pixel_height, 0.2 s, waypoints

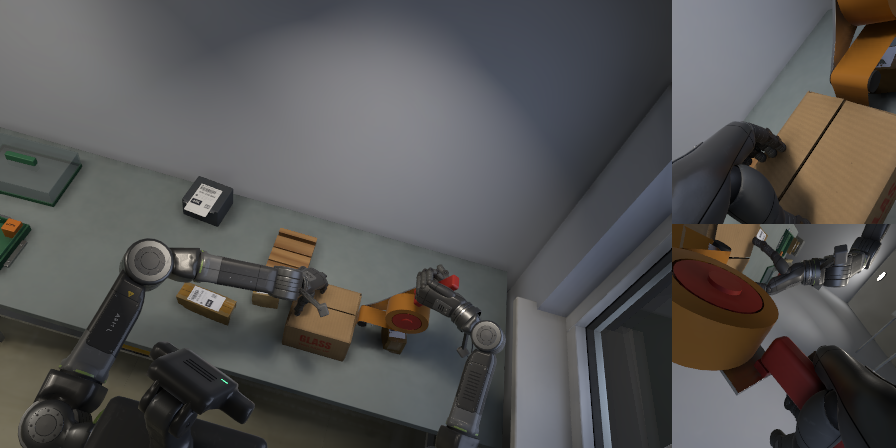R 397 1067 742, -2 12 99, -100 0 -2, 0, tips 6 16 123, 14 29 75, 5 31 76, -9 28 73, -19 29 71. L 135 1255 743, 1 100 1, -62 1 -79, 81, tips 14 0 125, 21 -95 126, 4 -96 125, -13 -98 122, -27 -95 107. Base. Camera 1387, 13 77 62, 99 -16 0

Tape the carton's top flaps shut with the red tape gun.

R424269322499500498500t499503500i498499492m501500498r499500494l502499498 L308301127500500500501t501500500i500500500m500500501r500500500l499498499 B500500500
